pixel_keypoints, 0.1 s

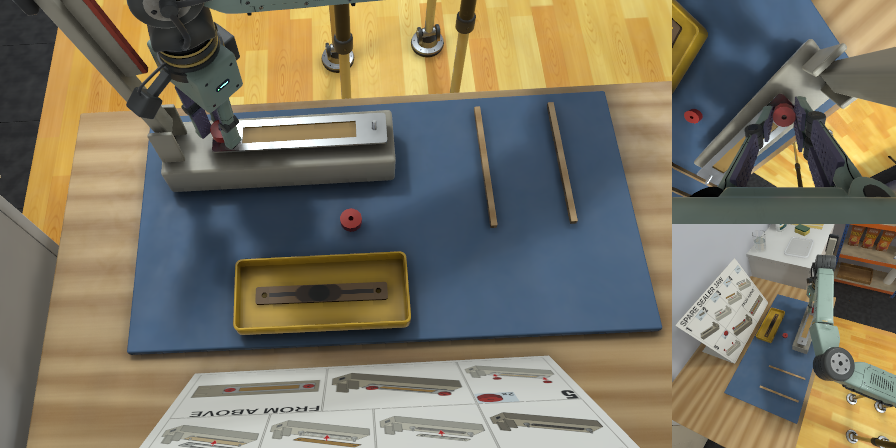R -143 -120 805, 5 42 91, -73 -60 32, 26. Camera 1580, -6 -41 -91

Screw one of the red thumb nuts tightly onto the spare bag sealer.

R360261500395368500374339499
